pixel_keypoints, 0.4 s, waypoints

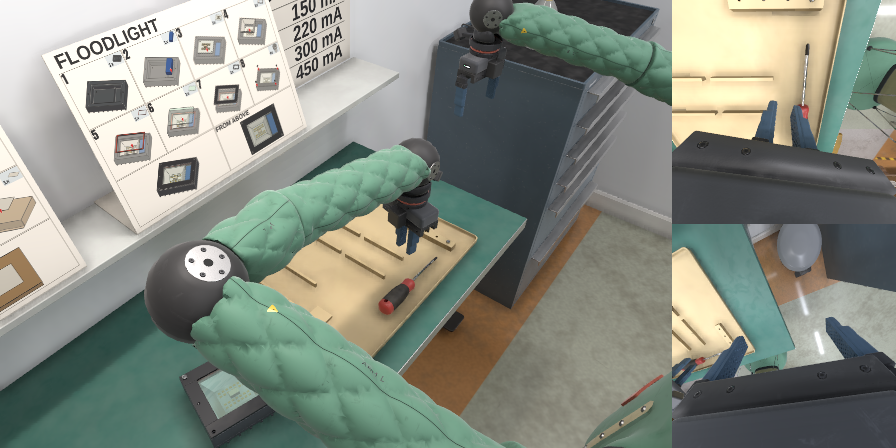R 326 -287 1230, 2 74 68, 75 -46 48, 110. L 147 42 1095, 1 74 67, 60 53 -60, 21. Camera 863, -2 -74 -68

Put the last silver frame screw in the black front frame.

R646243500620331500654302500 L616443560617510562600503551
